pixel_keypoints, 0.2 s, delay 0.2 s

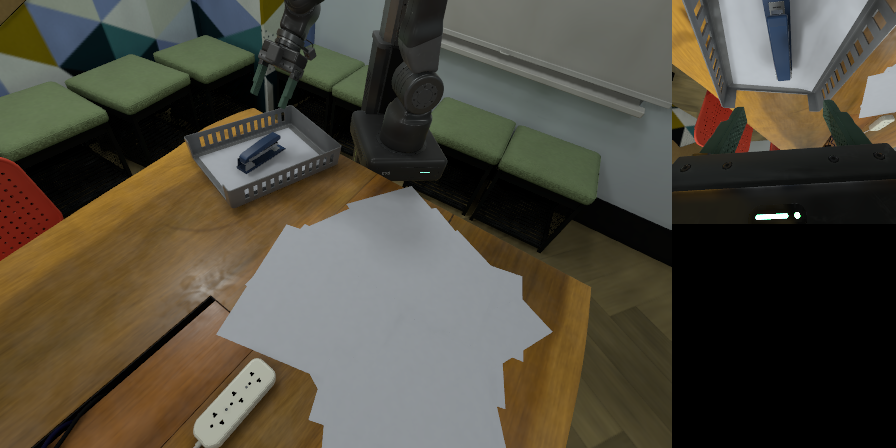R -171 -324 844, -42 87 27, 80 49 -33, 85. Camera 1370, 10 -66 -74

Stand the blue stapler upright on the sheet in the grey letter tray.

R451230491418291491449313491
